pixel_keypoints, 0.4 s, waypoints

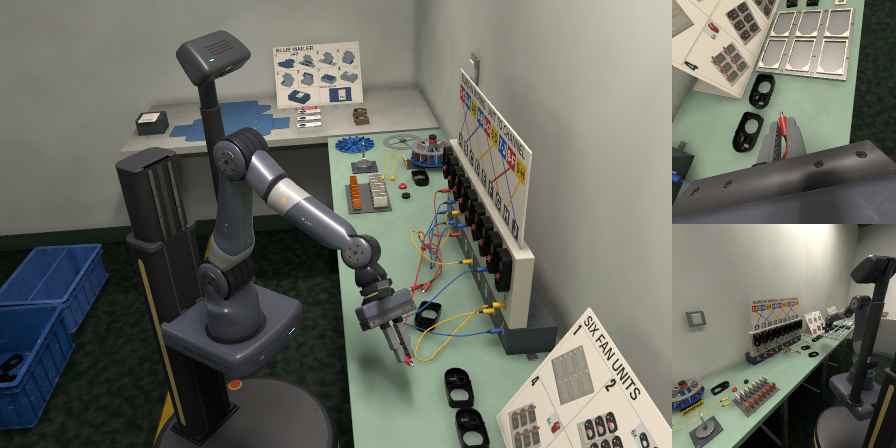R 137 261 1206, 39 91 -13, -86 30 -41, 11. Base. Camera 956, -6 -87 -49

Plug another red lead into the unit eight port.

R544611499571691497563697500 B500500500
